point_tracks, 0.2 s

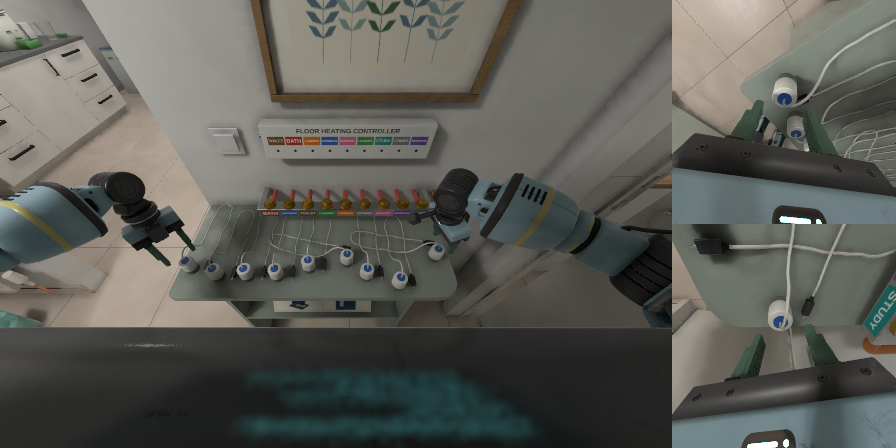R 305 48 635, 25 57 78, -24 -75 62, 56. L -427 80 608, 18 75 63, 70 -55 46, 56. Base. Head 0 51. Camera 605, 0 -63 -77
0: (448.6, 214.7, 0.541)
1: (449.9, 251.1, 0.612)
2: (435.5, 229.8, 0.659)
10: (146.3, 218.8, 0.533)
11: (191.7, 244.3, 0.626)
12: (163.0, 261.4, 0.591)
base: (0.000, 0.000, 0.000)
head: (0.000, 0.883)

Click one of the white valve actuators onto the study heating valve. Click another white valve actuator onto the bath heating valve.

0: (444.8, 222.2, 0.560)
1: (446.4, 256.7, 0.630)
2: (432.7, 235.6, 0.678)
10: (152.8, 226.3, 0.551)
11: (195.9, 250.0, 0.645)
12: (168.3, 266.9, 0.610)
head: (-0.001, 0.881)
